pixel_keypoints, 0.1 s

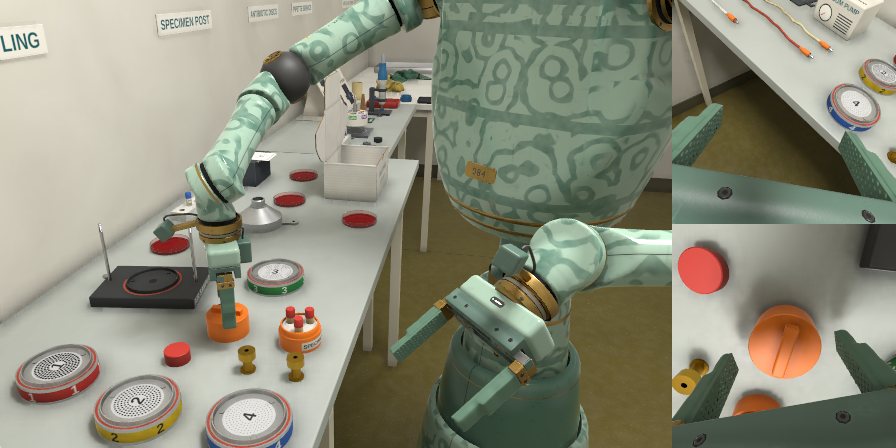R -178 131 908, 0 93 38, -26 -36 89, 92. L 102 167 596, -77 63 -12, -42 -36 83, 110. Base. Camera 523, -1 -92 -39

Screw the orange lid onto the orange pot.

R385535510394661510388610509 L675623500 B500500500
